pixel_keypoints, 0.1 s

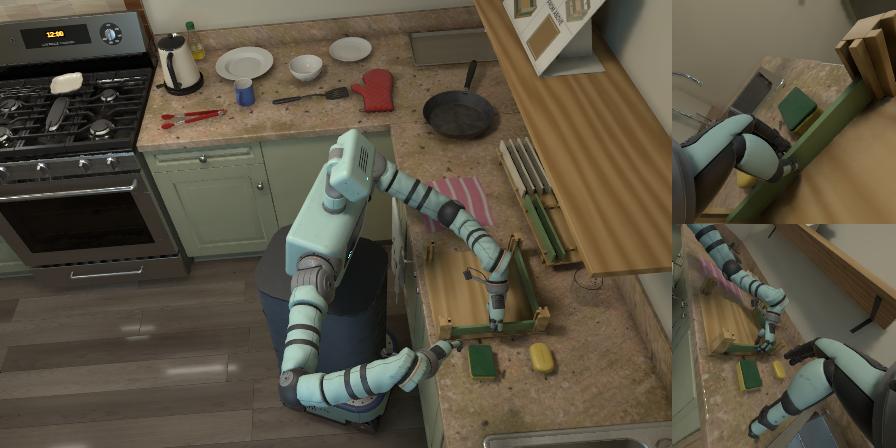R 256 332 1382, 24 52 82, 74 -64 19, 81, tips 13 -10 103, 18 89 104, 3 90 105. L 451 294 1637, 9 68 72, -3 -72 69, 3, tips 13 -30 104, 18 -46 105, 3 -46 105. Base. Camera 2421, -7 -65 -76

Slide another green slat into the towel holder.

R599676500589723500618681500t500500500i500500500m500500500 L659614501654643502655657499t500501500i500500500m499499500 B500500500
